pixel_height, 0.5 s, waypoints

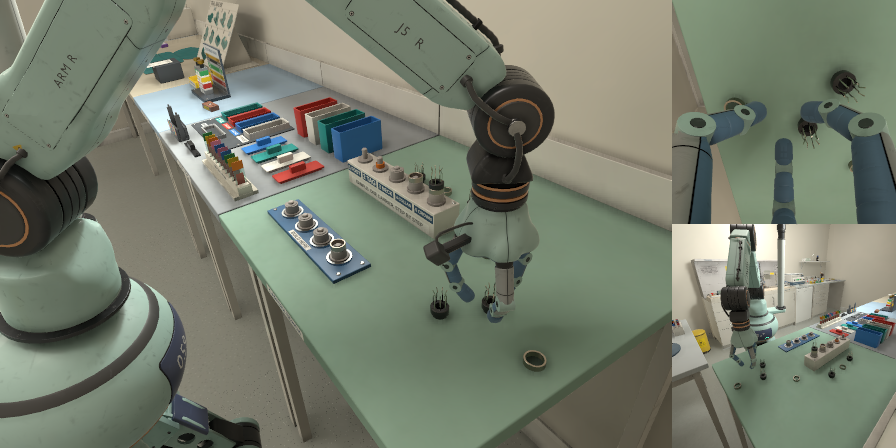R 151 422 444, 0 100 1, 0 -1 100, 36, tips 0 -26 146, 23 13 146, -23 13 146. Base. Camera 497, -6 54 84, 99 11 0

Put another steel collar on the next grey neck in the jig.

R535342038500500499499t500500500i500500500m501500500 B500500500
